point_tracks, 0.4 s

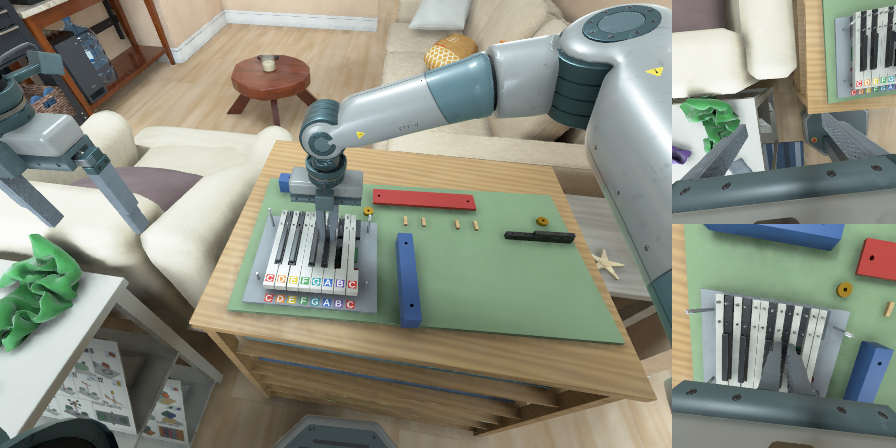R -17 22 662, 0 64 77, 100 7 -5, 10. L -365 -6 460, 0 64 77, 100 7 -6, 128. Base. Camera 586, 0 -64 -77
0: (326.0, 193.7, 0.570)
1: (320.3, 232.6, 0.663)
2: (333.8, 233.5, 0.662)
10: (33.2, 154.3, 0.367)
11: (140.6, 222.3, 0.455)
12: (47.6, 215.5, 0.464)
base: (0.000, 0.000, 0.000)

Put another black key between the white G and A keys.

0: (325.5, 194.4, 0.570)
1: (317.6, 232.8, 0.664)
2: (335.7, 234.1, 0.662)
10: (33.1, 154.4, 0.367)
11: (140.6, 222.3, 0.455)
12: (47.5, 215.5, 0.464)
